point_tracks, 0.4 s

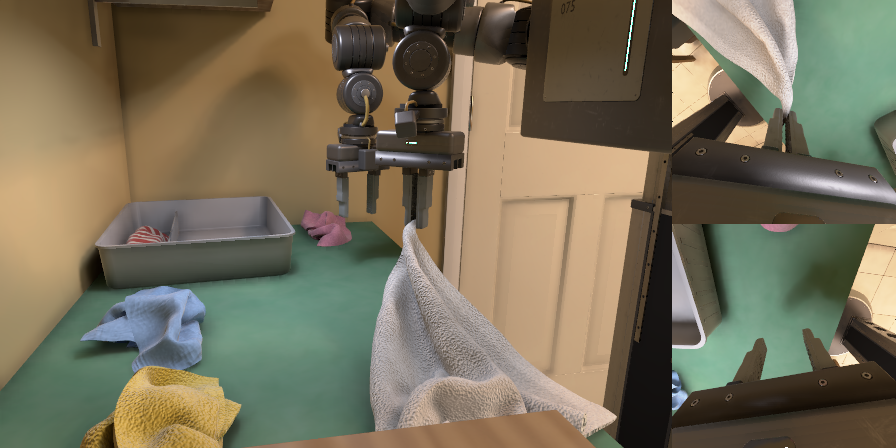R 41 -29 916, 0 97 23, 86 -12 49, 51. L 113 -8 684, 0 97 23, -82 -13 55, 6. Base. Camera 301, 0 -97 -24
0: (357.5, 143.2, 0.888)
1: (340.5, 209.7, 0.899)
2: (372.4, 205.8, 0.934)
10: (419.0, 130.6, 0.656)
11: (407.0, 216.4, 0.691)
12: (424.1, 218.8, 0.676)
base: (0.000, 0.000, 0.000)

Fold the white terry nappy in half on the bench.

0: (357.4, 143.8, 0.888)
1: (340.4, 210.3, 0.899)
2: (372.3, 206.4, 0.934)
10: (419.9, 119.0, 0.652)
11: (408.3, 206.0, 0.687)
12: (424.4, 208.0, 0.673)
